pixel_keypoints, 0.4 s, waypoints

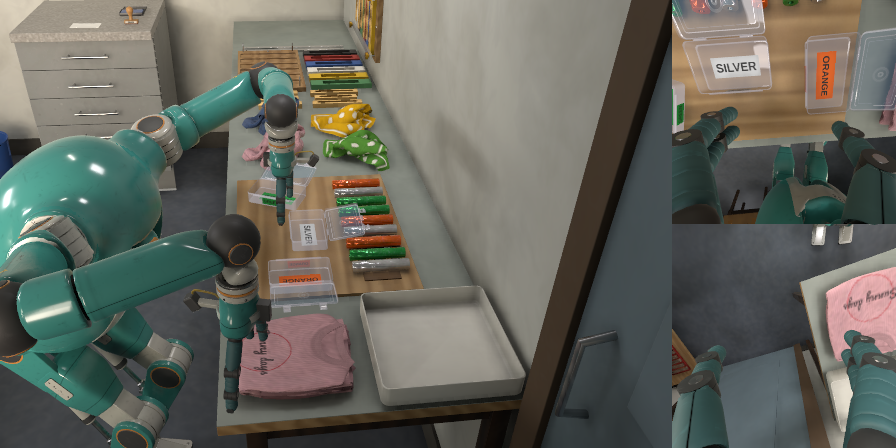R -142 218 958, -2 83 55, 14 -54 83, 126, tips 0 -75 146, 12 74 147, -12 74 147. L -125 -47 1458, -3 84 54, -1 54 -84, 105, tips 0 63 146, 12 -59 147, -12 -59 147. Base. Camera 933, 2 -83 -55

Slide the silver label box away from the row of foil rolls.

R403620500 L468399566469481568467447559t500492500i500504500m500504500
